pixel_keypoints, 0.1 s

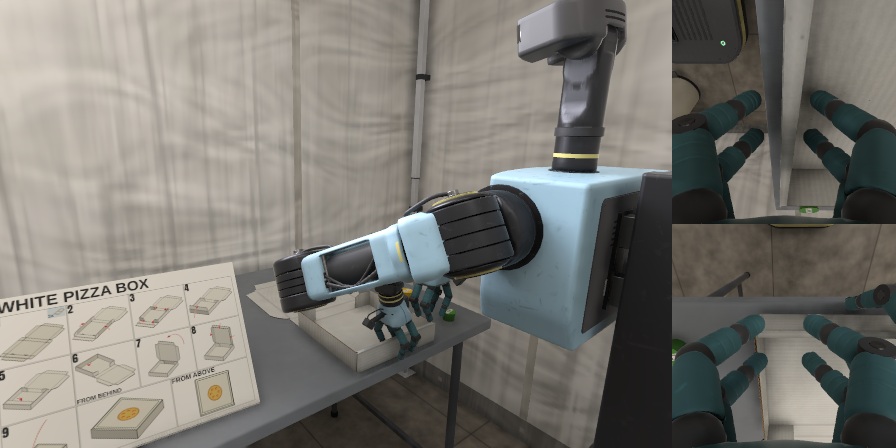R 245 227 1012, -1 97 22, -80 12 -58, 29, tips 19 -22 131, 19 23 131, -19 24 131, -19 -23 131. L 156 305 979, 17 92 36, -59 -19 78, 38, tips 18 28 132, 19 -26 131, -19 -26 131, -19 26 131. Base. Camera 548, 1 -97 -23

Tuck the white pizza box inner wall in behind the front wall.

R602550508606612510591619506t500500500i500500500m500500500r500500500 L553599485552654483566666488t500499499i500500500m500500500r500501500 B500500500
